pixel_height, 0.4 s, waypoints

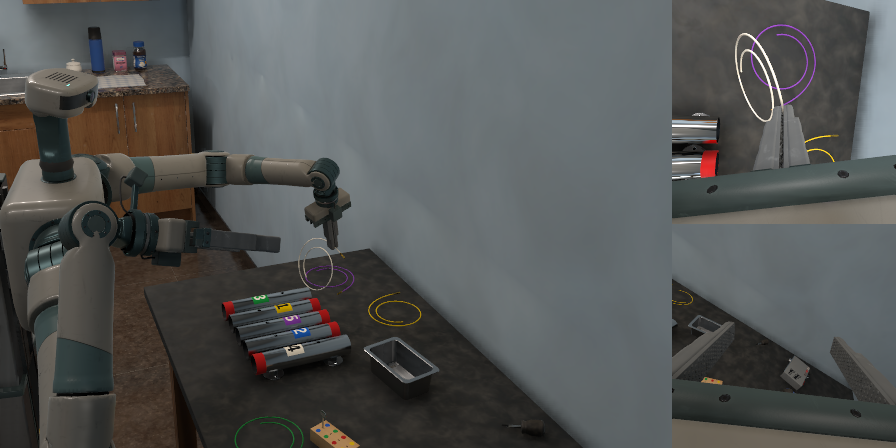R -126 510 1074, 84 29 46, 54 -37 -76, 128. L 8 917 1943, 11 94 32, 77 -28 57, 1. Base. Camera 1085, 1 40 92, 100 -2 0

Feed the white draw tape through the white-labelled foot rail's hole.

R250243575500500500500 L331224256486521484499 B500500500
